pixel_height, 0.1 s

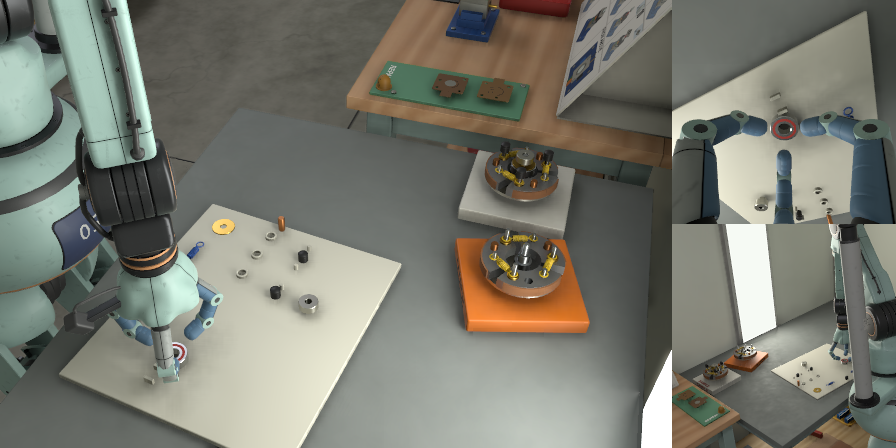R -195 689 547, 0 100 1, -18 -1 98, 40, tips 0 -28 133, 24 14 132, -24 14 133. Base. Camera 717, 0 67 74, 100 0 0

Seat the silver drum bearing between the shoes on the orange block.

R172351022500500500499t500500501i499500500m500500500 B500500500
